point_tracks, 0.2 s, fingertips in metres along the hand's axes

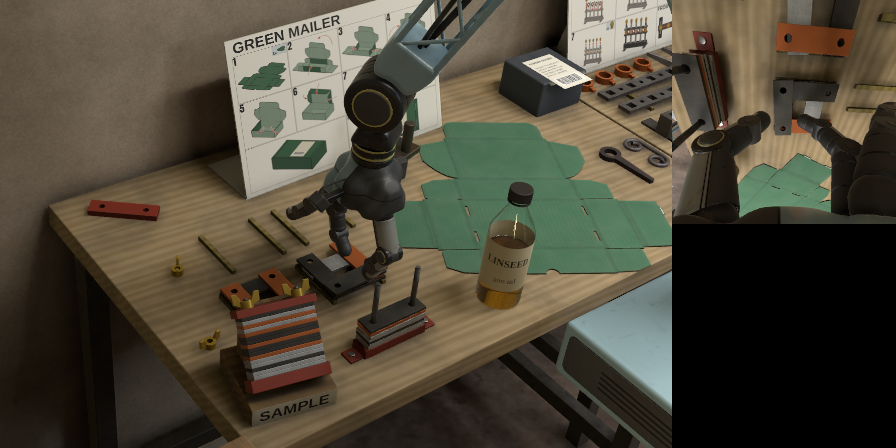R 32 45 1557, -10 78 62, -60 -54 58, 36, tips 0 -31 176, 30 121 160, 0 29 178, -30 123 158. Base. Camera 1030, 8 -80 -60
0: (366.3, 188.5, 1.482)
1: (368.7, 264.6, 1.540)
2: (345.1, 243.2, 1.573)
3 thumb: (0.000, -0.031, 0.176)
4 index: (0.030, 0.121, 0.160)
5 middle: (0.000, 0.029, 0.178)
6 ring: (-0.030, 0.123, 0.158)
base: (0.000, 0.000, 0.000)

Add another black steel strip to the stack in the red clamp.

0: (367.0, 189.1, 1.481)
1: (369.0, 265.1, 1.539)
2: (345.5, 243.5, 1.572)
3 thumb: (0.000, -0.030, 0.176)
4 index: (0.030, 0.124, 0.157)
5 middle: (0.000, 0.028, 0.178)
6 ring: (-0.030, 0.124, 0.156)
